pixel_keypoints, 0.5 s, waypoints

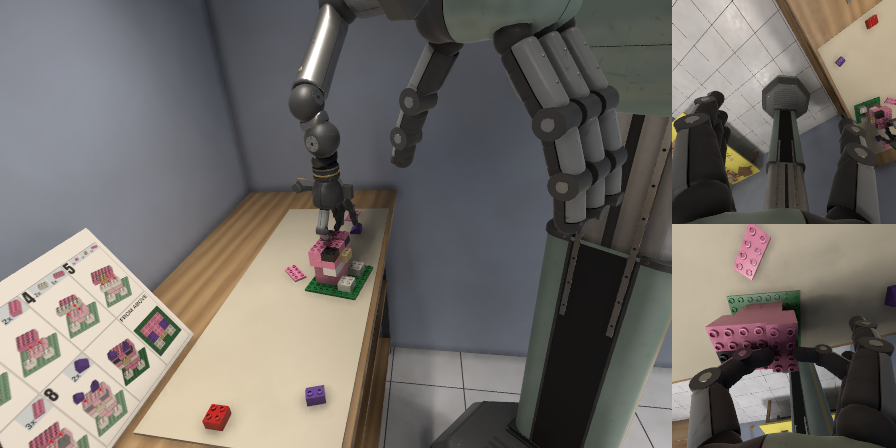R -3 26 907, 11 88 47, 39 -47 79, 18, tips 0 -19 126, 23 79 145, 0 17 128, -23 78 145. L 104 -41 275, 11 88 47, -60 -31 73, 126, tips 0 76 145, 23 -74 147, 0 -74 147, -23 -74 147. Base. Camera 555, -11 -88 -46

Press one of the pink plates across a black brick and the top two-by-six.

R491443499493520496501505502t500498500i500500500m500502500r500501500 L651131501 B500500500
